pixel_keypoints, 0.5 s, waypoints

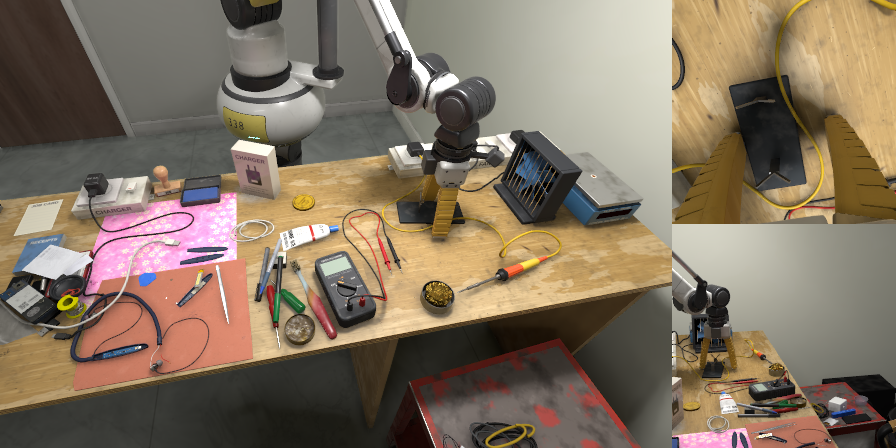R 212 -17 762, 0 69 72, 0 72 -69, 90. Camera 548, 0 -69 -72

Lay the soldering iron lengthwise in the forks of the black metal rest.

R612439462595479465605534467
